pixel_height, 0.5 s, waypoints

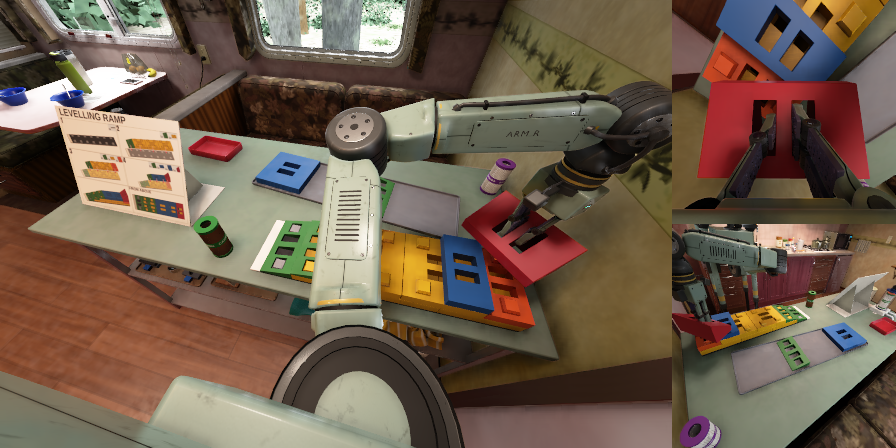R 391 380 294, 1 100 1, -40 -1 91, 17. Base. Head 14 50. Camera 544, 0 77 64, 100 0 0

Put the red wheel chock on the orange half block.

R527250158499551500483 B500500500
